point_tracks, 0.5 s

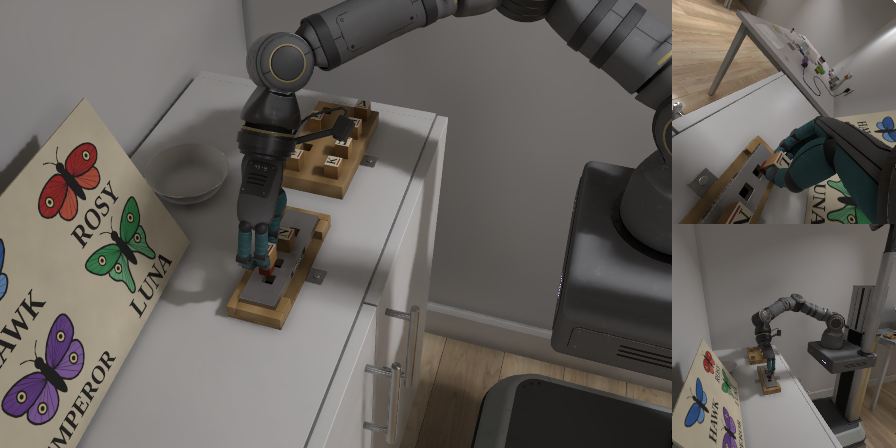R -81 33 910, 1 72 70, -31 66 -68, 15, tips 13 25 104, 17 53 105, 3 53 105. Base. Camera 728, -1 -72 -70
0: (257.2, 172.3, 0.826)
1: (270.7, 241.3, 0.922)
2: (259.4, 262.0, 0.898)
3: (0.013, 0.025, 0.104)
4: (0.017, 0.053, 0.105)
5: (0.003, 0.053, 0.105)
base: (0.000, 0.000, 0.000)

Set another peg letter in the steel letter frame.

0: (258.8, 186.6, 0.836)
1: (270.0, 255.4, 0.928)
2: (263.9, 268.0, 0.915)
3: (0.014, 0.042, 0.099)
4: (0.017, 0.043, 0.102)
5: (0.004, 0.048, 0.103)
